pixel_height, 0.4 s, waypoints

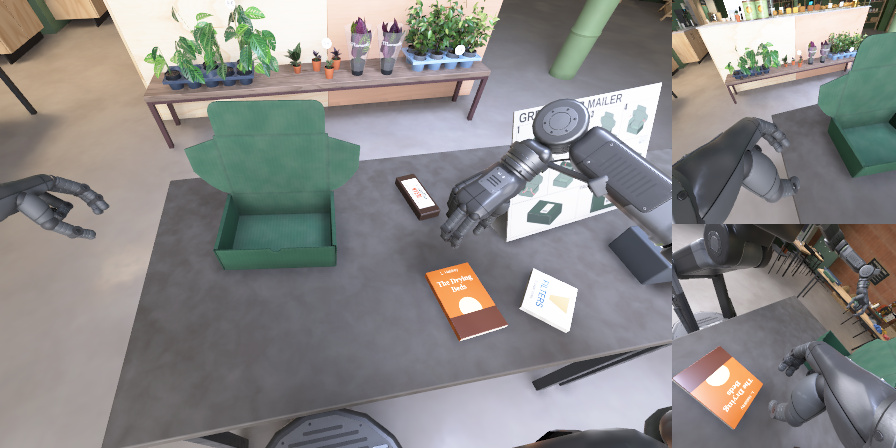R 249 451 348, -5 100 -2, -91 -5 -42, 45, tips 15 17 124, 24 77 125, 6 77 125, -10 40 66, -21 39 59. L -424 405 344, 50 86 10, 21 0 -98, 46, tips 15 -16 124, 24 -77 125, 7 -77 125, -10 -41 67, -22 -39 59. Base. Head -10 48. Camera 596, 1 77 64, 100 -1 0

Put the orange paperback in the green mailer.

R465234145500500500499t500500500r500500500l500500500 L090219190500500500501t500500500i500500500r500500500l500500499 B492542427
